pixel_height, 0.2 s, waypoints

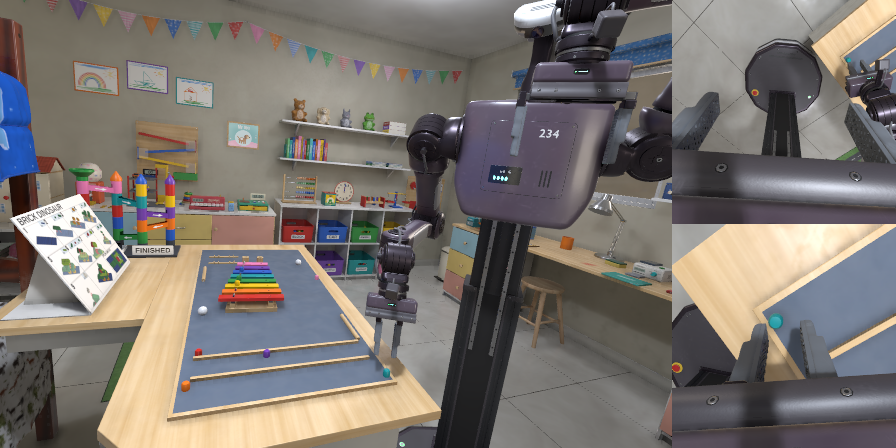R 152 416 664, -4 97 -25, -99 -1 14, 28. L 335 -38 503, 0 100 0, -90 0 43, 110. Base. Camera 484, 2 20 98, 100 -10 0

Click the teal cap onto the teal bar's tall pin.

R389352066500495499500 L559151522 B500500500
